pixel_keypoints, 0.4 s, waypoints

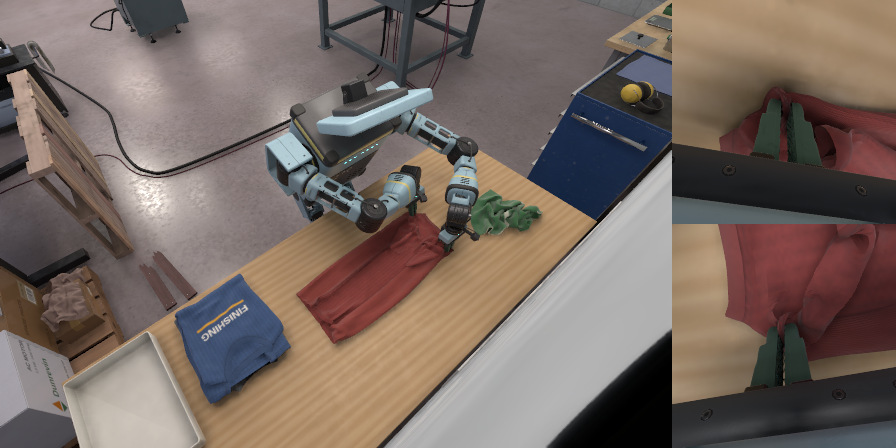R 341 -48 1515, 19 73 65, -77 52 -36, 4. L 460 98 1399, 8 65 76, -77 52 -36, 8. Base. Camera 1207, -3 -60 -80

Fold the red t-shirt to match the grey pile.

R573446487575478485573480488 L615503490609534491612530488 B500500500
